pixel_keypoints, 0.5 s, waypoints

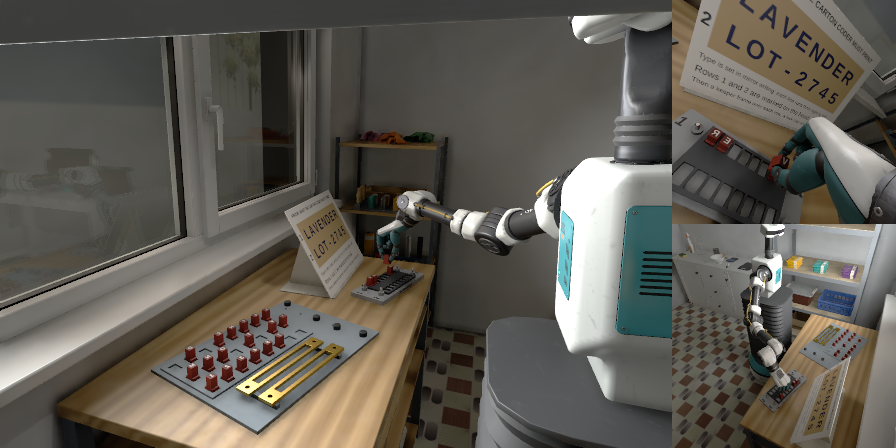R 171 109 1417, -2 97 24, -81 -16 57, 5, tips 16 31 124, 16 59 126, 7 44 70, -10 41 62, -22 40 55. Base. Camera 544, 2 -97 -25

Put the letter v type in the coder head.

R551500503552552505547551501t500503499i501496499m500500501r500500500l500500500 B500500500
